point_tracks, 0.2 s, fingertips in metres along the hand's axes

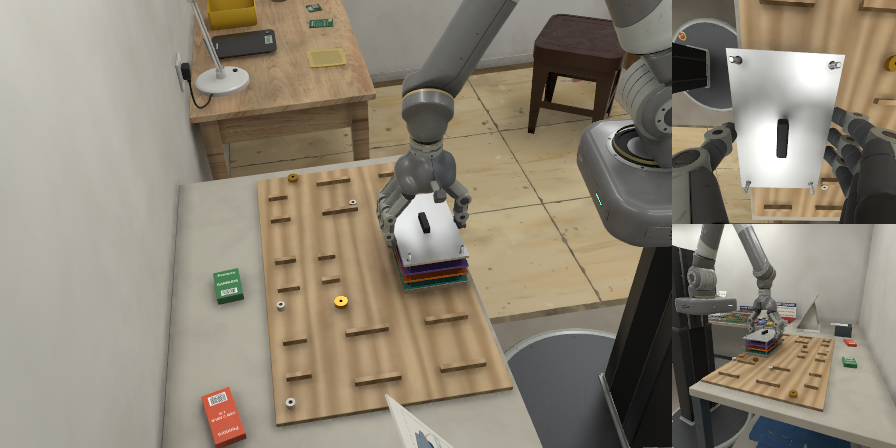R 171 -1 1326, 5 76 65, -99 13 -7, 118, tips 0 -74 176, 30 68 178, 0 68 178, -30 68 178. Base. Camera 966, -7 -76 -65
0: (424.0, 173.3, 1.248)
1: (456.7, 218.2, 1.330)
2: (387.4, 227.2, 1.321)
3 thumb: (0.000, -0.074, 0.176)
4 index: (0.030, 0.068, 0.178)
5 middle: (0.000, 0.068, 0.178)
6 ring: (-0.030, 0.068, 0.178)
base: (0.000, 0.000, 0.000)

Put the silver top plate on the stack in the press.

0: (424.2, 174.4, 1.250)
1: (453.1, 219.6, 1.332)
2: (391.2, 227.7, 1.324)
3 thumb: (0.000, -0.051, 0.177)
4 index: (0.030, 0.054, 0.179)
5 middle: (0.000, 0.058, 0.179)
6 ring: (-0.030, 0.053, 0.179)
